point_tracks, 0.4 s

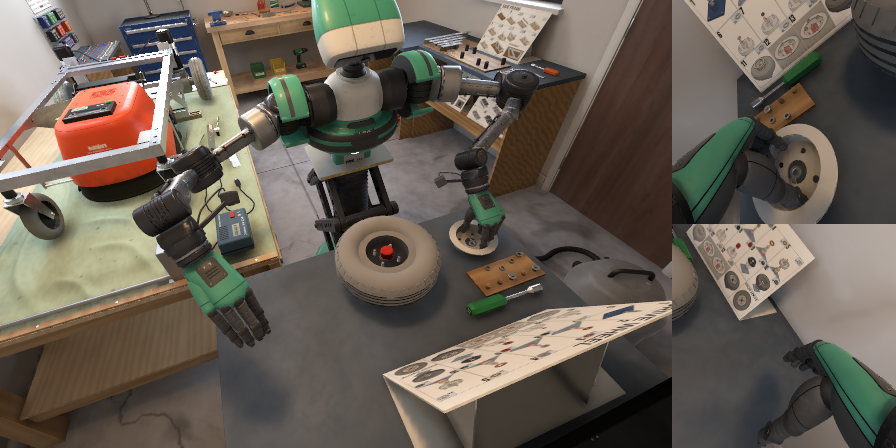R -166 160 571, 7 73 68, 73 43 -53, 95, tips 15 -8 124, 21 102 126, 4 102 125, -12 103 122, -27 100 104. L 391 41 882, 7 73 68, -36 -62 70, 46, tips 17 -1 126, 17 -81 129, 7 -44 75, -10 -40 66, -22 -39 60. Base. Camera 690, -7 -72 -69
0: (222.7, 269.9, 0.489)
1: (226.3, 293.7, 0.602)
2: (263.0, 330.2, 0.541)
3: (0.015, -0.008, 0.124)
4: (0.021, 0.102, 0.126)
5: (0.004, 0.102, 0.125)
6: (-0.012, 0.103, 0.122)
7: (-0.027, 0.100, 0.104)
10: (485.1, 204.9, 0.800)
11: (466.7, 230.3, 0.905)
12: (482.4, 245.6, 0.859)
13: (0.017, -0.001, 0.126)
14: (0.017, -0.081, 0.129)
15: (0.007, -0.044, 0.075)
16: (-0.010, -0.040, 0.066)
17: (-0.022, -0.039, 0.060)
base: (0.000, 0.000, 0.000)

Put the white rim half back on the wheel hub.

0: (222.6, 269.8, 0.489)
1: (226.2, 293.6, 0.602)
2: (263.0, 330.1, 0.541)
3: (0.015, -0.009, 0.124)
4: (0.021, 0.102, 0.125)
7: (-0.028, 0.102, 0.104)
10: (483.1, 206.2, 0.791)
11: (459.2, 226.2, 0.913)
12: (486.9, 253.5, 0.832)
13: (0.016, 0.040, 0.107)
14: (0.017, -0.134, 0.106)
15: (0.006, -0.044, 0.075)
17: (-0.021, -0.039, 0.060)
